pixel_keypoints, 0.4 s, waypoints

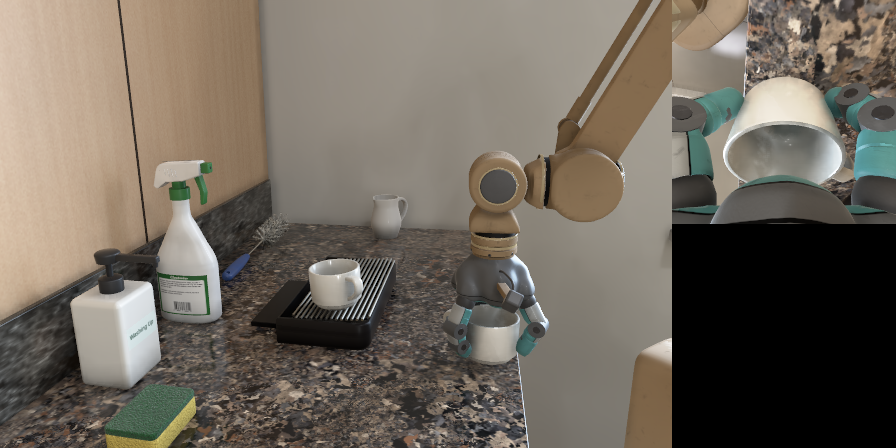R 213 154 782, 3 96 27, -85 -11 51, 71, tips 0 -46 119, 40 23 119, -40 23 119. Camera 404, -3 -96 -27

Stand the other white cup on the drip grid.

R634469509659599515606585504t500524490i471484483m530482483
